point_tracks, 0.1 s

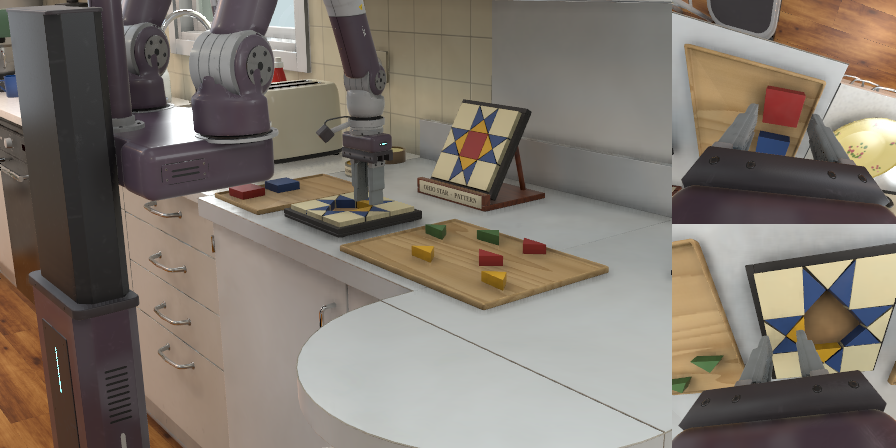R 62 -54 1792, 4 96 27, -60 -19 78, 35. L -199 -114 2050, 4 96 27, -60 -19 77, 70. Base. Camera 499, -4 -96 -27
0: (365.6, 133.3, 1.759)
1: (376.7, 197.4, 1.770)
2: (358.5, 192.5, 1.813)
10: (240.5, 117.2, 2.018)
11: (233.8, 168.3, 2.085)
12: (255.5, 174.4, 2.015)
base: (0.000, 0.000, 0.000)

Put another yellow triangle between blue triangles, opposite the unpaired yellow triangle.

0: (376.1, 129.8, 1.721)
1: (389.8, 195.2, 1.733)
2: (366.1, 190.6, 1.774)
10: (240.6, 117.1, 2.017)
11: (233.8, 168.3, 2.085)
12: (255.5, 174.3, 2.015)
